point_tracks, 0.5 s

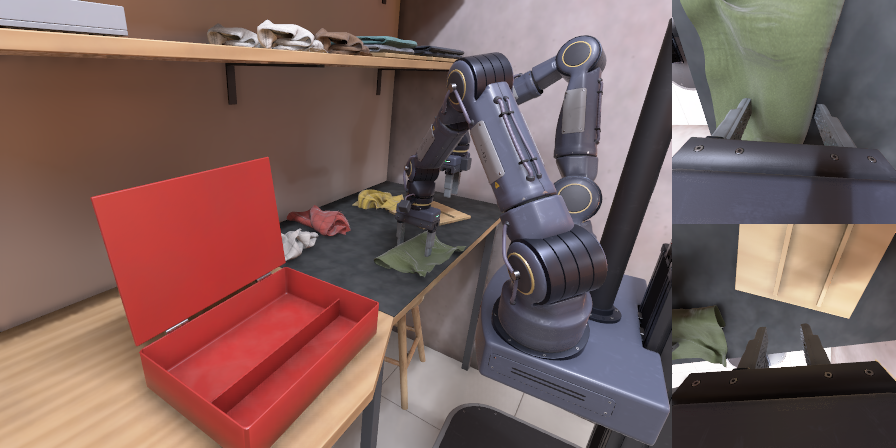R 365 -103 1204, -2 93 38, 65 -27 71, 40. L 217 64 1056, -3 93 38, -75 -27 61, 78. Base. Camera 471, 2 -93 -38
0: (455.4, 153.1, 1.158)
1: (445.9, 192.7, 1.182)
2: (454.0, 188.7, 1.225)
10: (417.5, 205.3, 1.010)
11: (398.0, 240.7, 1.085)
12: (428.6, 251.4, 1.026)
base: (0.000, 0.000, 0.000)

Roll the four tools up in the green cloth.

0: (455.3, 153.1, 1.159)
1: (445.8, 192.8, 1.183)
2: (454.0, 188.7, 1.225)
10: (417.5, 206.3, 1.011)
11: (398.5, 241.8, 1.085)
12: (428.0, 252.3, 1.027)
